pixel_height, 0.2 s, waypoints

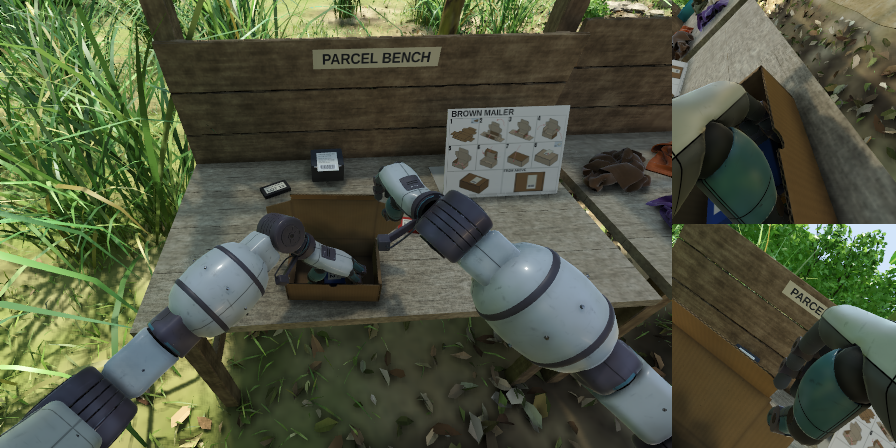R 108 480 535, -9 87 49, -21 -50 84, 21, tips 21 37 153, 30 78 155, 5 79 154. L -3 744 495, 1 99 11, -100 1 -6, 94, tips 21 1 153, 30 -114 154, 6 -114 154. Base. Head 0 46. Camera 766, 0 72 70, 100 0 0

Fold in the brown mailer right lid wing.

R413211251489456500488t500506500i500492500m500493500 L333287008500500500497t500497501i501500500m500501501 B500500500 E499500
